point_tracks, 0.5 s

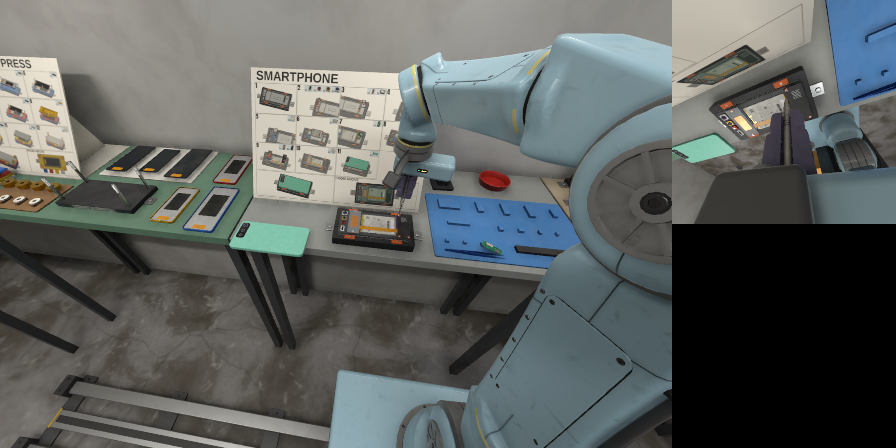R 140 -69 523, 0 69 73, 95 23 -22, 7. Base. Head 8 46. Camera 427, 0 -70 -72
0: (415.0, 136.0, 0.436)
1: (395.5, 188.7, 0.526)
2: (408.5, 191.3, 0.520)
base: (0.000, 0.000, 0.000)
head: (0.141, 0.802)

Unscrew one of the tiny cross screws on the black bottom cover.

0: (415.1, 139.2, 0.438)
1: (398.7, 194.6, 0.521)
2: (405.1, 190.8, 0.529)
